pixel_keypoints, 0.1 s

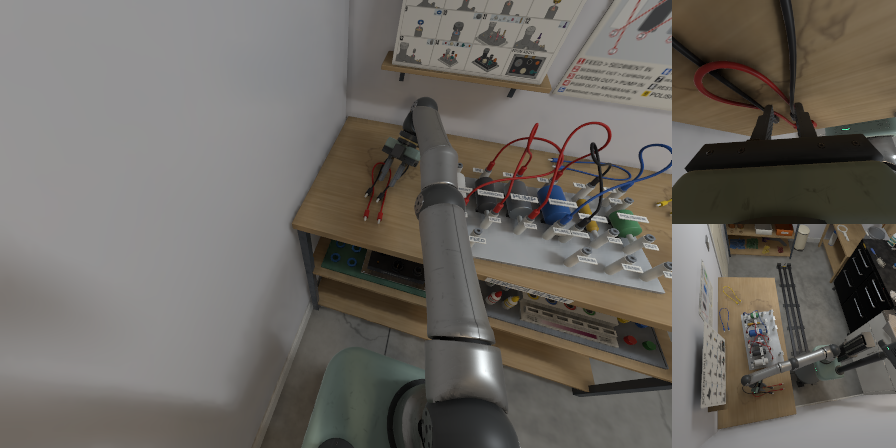R 166 -141 846, -41 84 36, 75 53 -39, 30. Base. Camera 1422, 0 -59 -80

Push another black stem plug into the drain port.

R569383504 B500500500
